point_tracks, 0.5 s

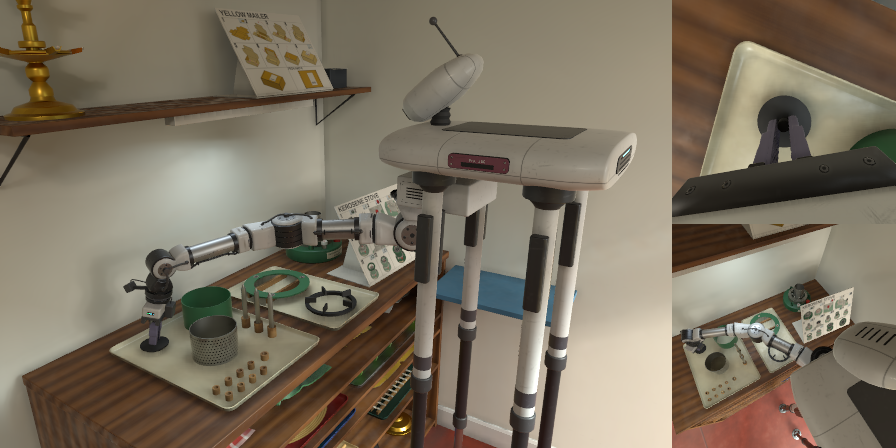R -498 313 1386, -19 93 31, -1 -32 95, 15. Base. Camera 1613, -2 -95 -31
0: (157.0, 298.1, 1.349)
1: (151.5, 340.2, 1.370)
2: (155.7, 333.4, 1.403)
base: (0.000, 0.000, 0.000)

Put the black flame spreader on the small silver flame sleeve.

0: (166.2, 265.9, 1.361)
1: (161.2, 306.7, 1.389)
2: (163.8, 303.3, 1.408)
